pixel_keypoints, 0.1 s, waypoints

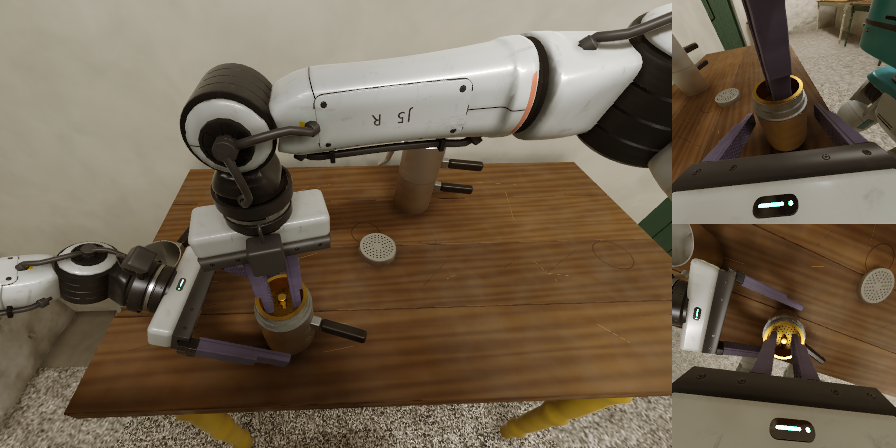R -74 102 400, 0 69 73, 97 -17 17, 26. L -75 140 440, 91 31 29, -3 73 -68, 110. Base. Camera 467, 0 -69 -73

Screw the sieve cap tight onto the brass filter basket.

R436467414432575433468565433 L368609500 B500500500
